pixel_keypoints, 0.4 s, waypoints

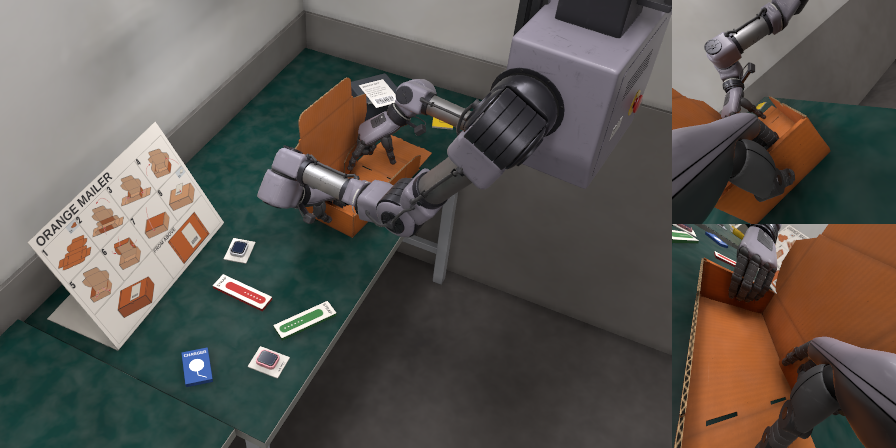R 92 -162 1994, -7 71 70, -98 9 -18, 71, tips 15 -12 123, 26 105 124, 5 43 74, -11 40 66, -27 38 59. L -13 -18 1846, 15 58 80, -71 62 -32, 3, tips 16 -41 123, 22 -60 125, 5 -58 124, -12 -56 121, -30 -56 109. Base. Camera 2112, 0 -70 -71

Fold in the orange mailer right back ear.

R539352500550405500519408500t500500500i500495501m500500500r500500500l500500500 L486444502492494502497488501t501476489i499516494m500509496r500504499l501500500 B500500500
